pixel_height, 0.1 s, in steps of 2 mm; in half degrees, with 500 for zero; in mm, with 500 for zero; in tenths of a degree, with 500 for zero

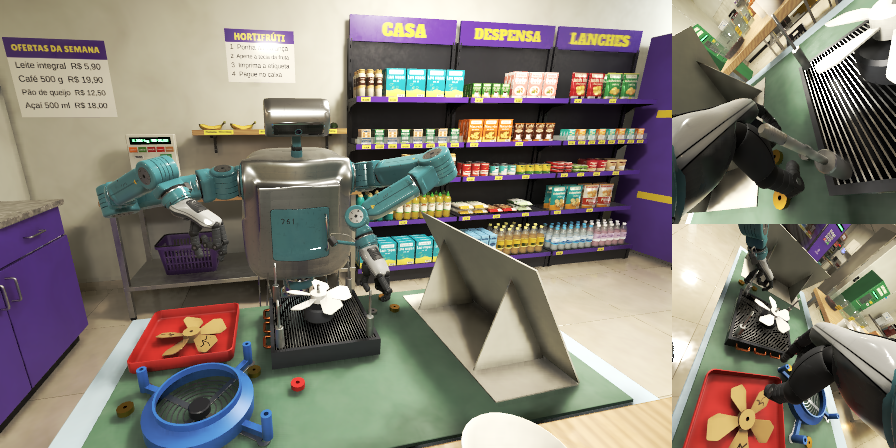R -304 297 759, 0 100 0, 95 0 -31, 27, tips 15 18 125, 15 76 126, 6 44 74. L 104 454 835, 1 100 0, -54 0 84, 33, tips 15 -14 109, 15 -81 110, 6 -43 74. Base. Camera 1291, 0 28 96, 100 1 0

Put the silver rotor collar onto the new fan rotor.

R209253497500500500499t500500500i500499500m500500500 L374304405499499500501t500500500i500500499m500500500 B500500500
